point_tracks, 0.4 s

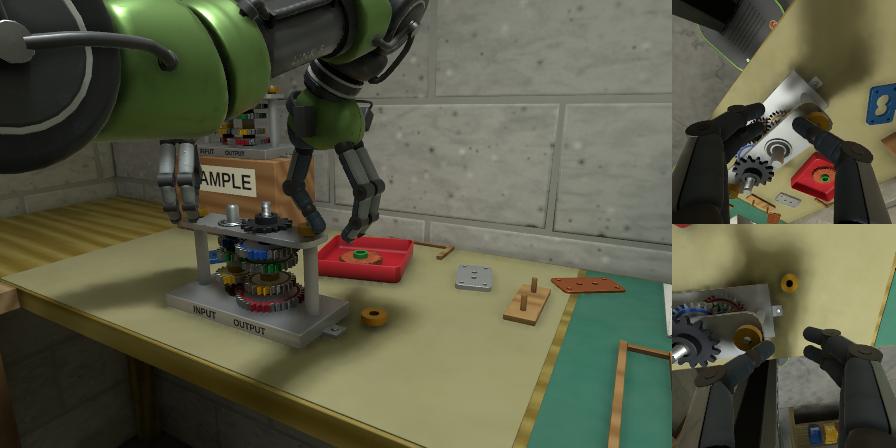R -5 0 540, 6 97 24, 84 8 -54, 31, tips 0 -19 143, 12 29 146, -12 29 147. L -198 -24 634, 2 98 21, -9 -21 97, 30, tips 0 18 142, 12 -29 146, -12 -29 146. Base. Camera 286, -2 -97 -26
0: (323.3, 115.7, 0.512)
1: (312.6, 221.2, 0.554)
2: (349.5, 224.6, 0.526)
3: (0.000, -0.019, 0.143)
4: (0.012, 0.029, 0.146)
5: (-0.012, 0.029, 0.147)
10: (179.4, 114.0, 0.609)
11: (191.5, 202.4, 0.658)
12: (183.5, 208.9, 0.610)
13: (0.000, 0.018, 0.142)
14: (0.012, -0.029, 0.146)
15: (-0.012, -0.029, 0.146)
base: (0.000, 0.000, 0.000)

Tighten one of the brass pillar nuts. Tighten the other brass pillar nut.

0: (300.1, 118.6, 0.523)
1: (284.7, 220.5, 0.569)
2: (327.2, 226.2, 0.536)
3: (0.000, -0.030, 0.146)
4: (0.012, 0.027, 0.146)
5: (-0.012, 0.027, 0.147)
10: (176.9, 117.5, 0.635)
11: (189.9, 200.0, 0.696)
12: (179.9, 209.6, 0.634)
13: (0.000, 0.033, 0.146)
14: (0.012, -0.028, 0.146)
15: (-0.012, -0.027, 0.146)
base: (0.000, 0.001, 0.003)
